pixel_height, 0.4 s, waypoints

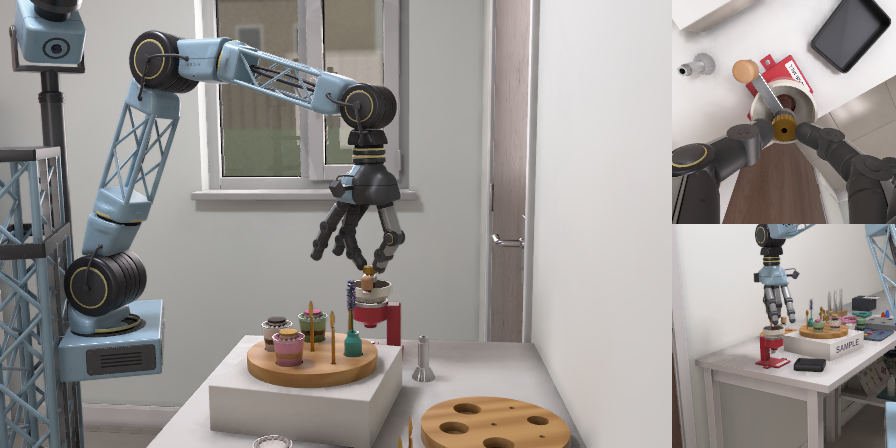R 59 234 1224, 0 100 1, -72 0 69, 19, tips 0 -22 175, 30 109 169, 0 21 178, -30 109 168. Camera 417, 0 14 99, 100 1 0

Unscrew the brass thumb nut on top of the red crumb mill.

R369257185500483499482t500503499i500503498m500494498r500503498
